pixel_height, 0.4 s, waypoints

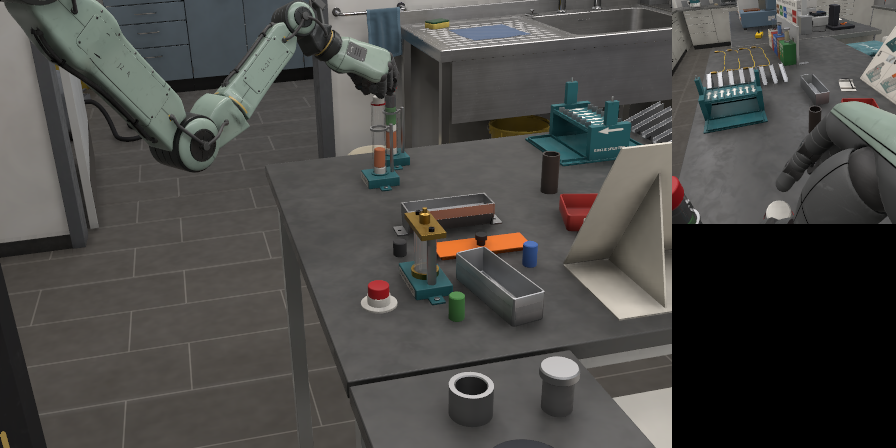R 70 429 1666, 19 79 58, 95 0 -32, 19, tips 21 29 149, 21 79 150, 8 54 76, -14 51 69. Base. Camera 647, -2 41 91, 100 5 0

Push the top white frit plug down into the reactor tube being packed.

R371083229476499509521t499487500i498516499m500499513r500498510 B500500500
